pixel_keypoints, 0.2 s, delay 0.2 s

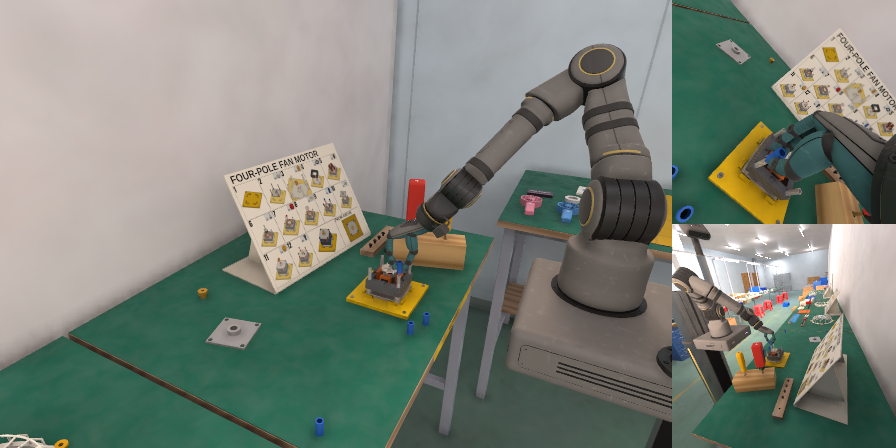R 139 88 974, -3 93 38, -88 -20 43, 7, tips 13 27 104, 20 47 106, 6 47 105. Base. Camera 577, 1 -92 -40

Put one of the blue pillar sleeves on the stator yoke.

R569489504566566506558562503t501505499i499497499m500498500
